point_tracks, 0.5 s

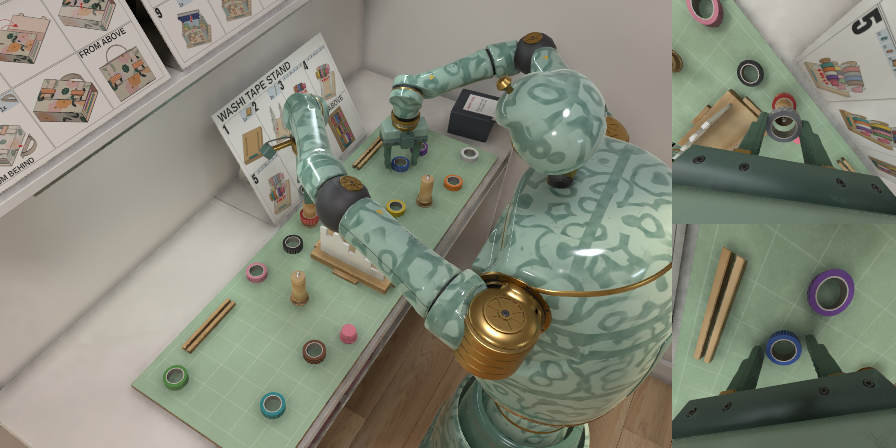R 167 -161 1548, 0 68 73, 99 -12 11, 60. L -61 -75 1345, -1 69 73, -6 -73 69, 43. Base. Camera 1048, 0 -68 -73
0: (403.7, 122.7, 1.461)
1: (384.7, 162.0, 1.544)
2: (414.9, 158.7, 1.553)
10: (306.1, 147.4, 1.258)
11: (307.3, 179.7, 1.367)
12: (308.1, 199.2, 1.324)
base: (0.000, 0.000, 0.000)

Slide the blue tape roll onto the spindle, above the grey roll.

0: (403.7, 123.8, 1.462)
1: (384.6, 163.0, 1.545)
2: (414.7, 159.7, 1.554)
10: (307.1, 159.8, 1.283)
11: (308.3, 192.0, 1.389)
12: (309.0, 208.4, 1.352)
